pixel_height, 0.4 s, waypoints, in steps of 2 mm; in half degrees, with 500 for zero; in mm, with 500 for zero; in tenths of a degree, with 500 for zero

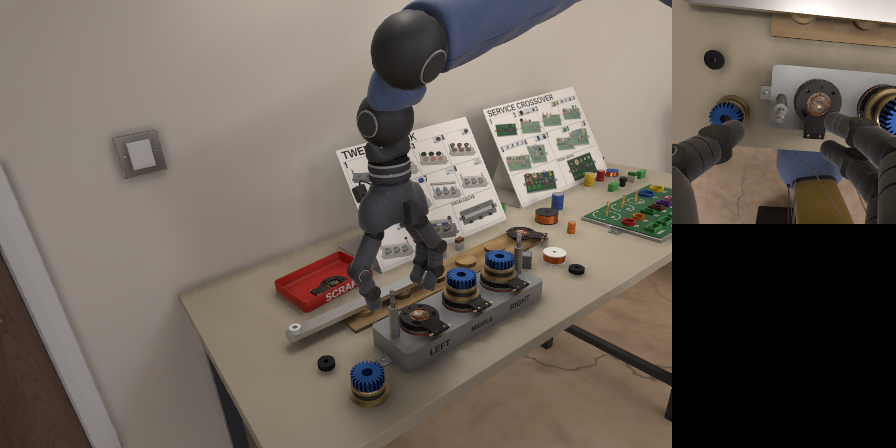R 58 380 598, 2 100 -1, 84 -1 54, 76, tips 0 -50 176, 15 48 178, -15 49 178. Base. Camera 1382, -4 40 92, 99 11 0

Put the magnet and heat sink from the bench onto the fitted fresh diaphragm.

R372305501501588500501t500499500i500501500m500501500 B500500500
